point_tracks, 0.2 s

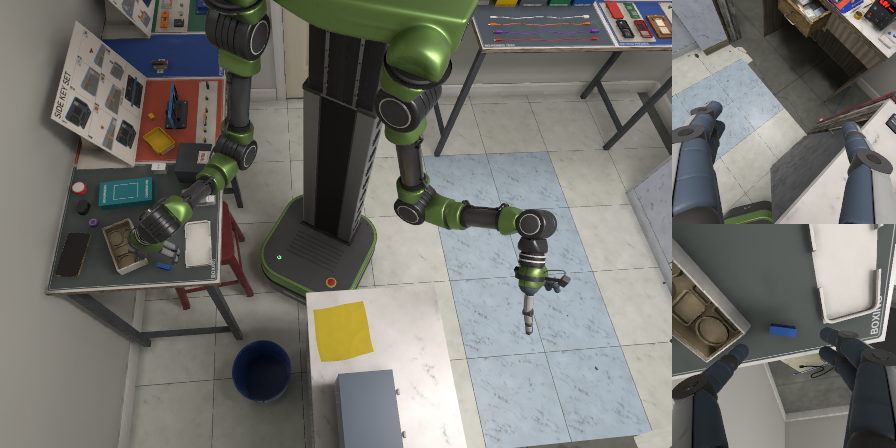R -530 98 1327, -6 46 89, 100 6 4, 79, tips 0 -49 146, 12 47 147, -12 47 147. L 530 216 1152, 41 76 50, -62 64 -45, 126, tips 0 75 145, 12 -74 147, -12 -74 147. Base. Camera 1332, 6 -46 -89
0: (144.5, 238.5, 1.221)
1: (140.3, 254.8, 1.325)
2: (173.8, 256.8, 1.329)
3: (0.000, -0.049, 0.146)
4: (0.012, 0.047, 0.147)
5: (-0.012, 0.047, 0.147)
10: (531.1, 273.7, 1.091)
11: (528.0, 327.4, 1.118)
12: (551.3, 286.5, 1.185)
13: (0.000, 0.075, 0.145)
14: (0.012, -0.074, 0.147)
15: (-0.012, -0.074, 0.147)
base: (0.000, 0.000, 0.000)

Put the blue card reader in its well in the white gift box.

0: (147.3, 242.2, 1.246)
1: (145.5, 258.0, 1.351)
2: (173.4, 259.6, 1.354)
3: (0.000, -0.038, 0.146)
4: (0.012, 0.036, 0.147)
5: (-0.012, 0.036, 0.147)
10: (531.1, 273.8, 1.091)
11: (528.0, 327.4, 1.119)
12: (551.3, 286.5, 1.185)
